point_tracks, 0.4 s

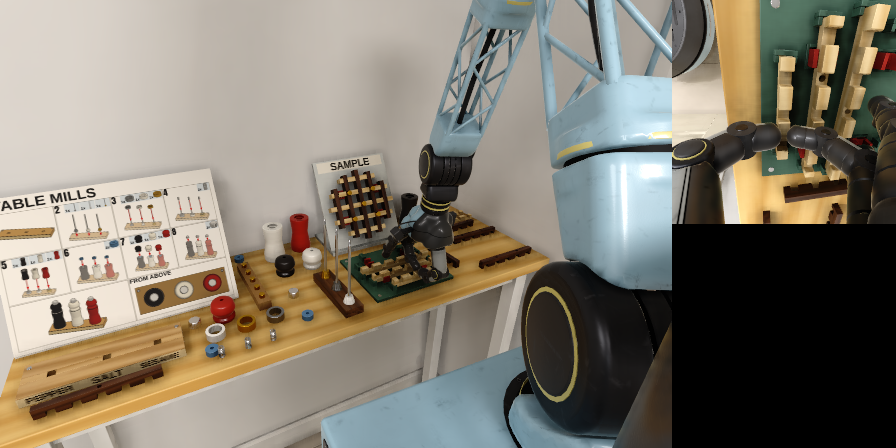R 195 112 925, -6 83 56, -44 -53 73, 4, tips 0 -15 158, 30 95 177, 0 13 160, -30 97 176. Base. Camera 547, -1 -90 -44
0: (427.8, 229.1, 0.858)
1: (421.0, 273.9, 0.916)
2: (414.8, 267.5, 0.934)
3: (0.000, -0.015, 0.158)
4: (0.030, 0.095, 0.177)
5: (0.000, 0.013, 0.160)
6: (-0.030, 0.097, 0.176)
base: (0.000, 0.000, 0.000)

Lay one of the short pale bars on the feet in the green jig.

0: (427.9, 229.1, 0.858)
1: (421.8, 274.9, 0.914)
2: (414.0, 266.6, 0.937)
3: (0.000, -0.019, 0.158)
4: (0.030, 0.095, 0.176)
5: (0.000, 0.016, 0.161)
